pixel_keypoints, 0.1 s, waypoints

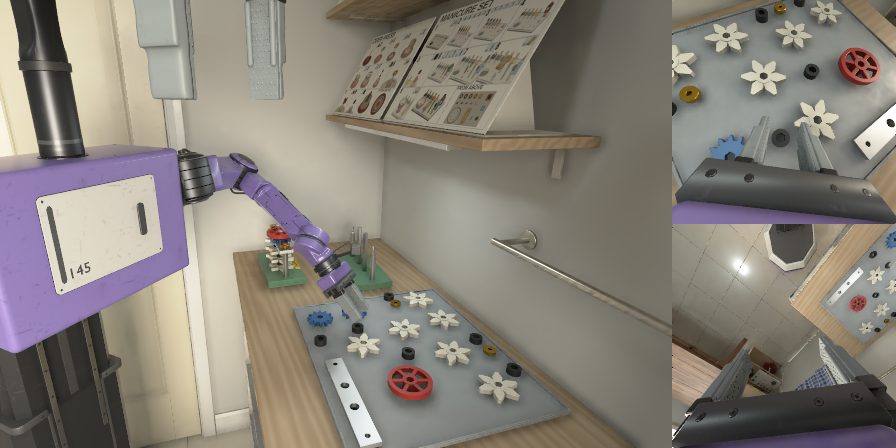R -79 -103 288, -1 95 30, 39 -28 88, 94. L 58 217 988, 57 82 -3, -44 27 -86, 39. Base. Camera 572, 1 -95 -30

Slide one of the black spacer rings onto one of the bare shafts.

R375081498 L495583508 B500500499
